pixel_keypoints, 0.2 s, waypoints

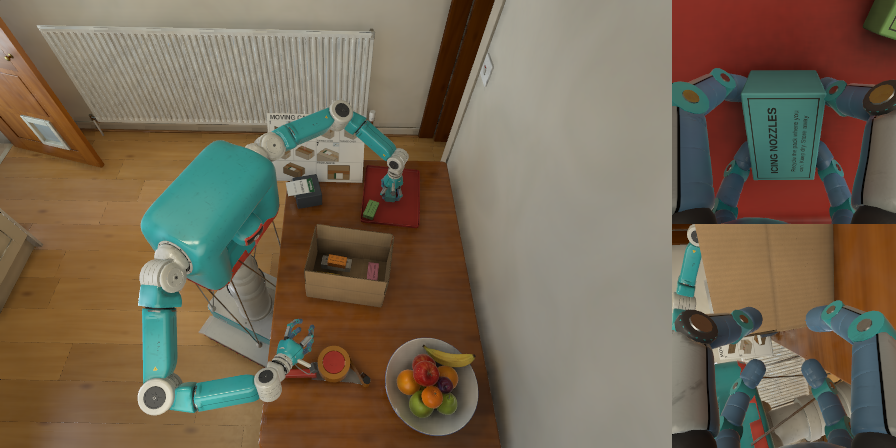R -100 336 1241, 41 -51 75, -74 29 60, 44, tips 0 -29 124, 29 0 123, 0 28 123, -29 0 124. L 241 -135 1725, -2 56 83, -79 50 -36, 58, tips 0 35 122, 36 0 122, 0 -36 122, -35 0 122. Base. Camera 2129, 1 -56 -83

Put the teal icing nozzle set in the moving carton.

R449699500474654502462657498t500500500i500500500m500500501r500500500 L558417478549450481559440478t500478492i467500487m500533486r532500487
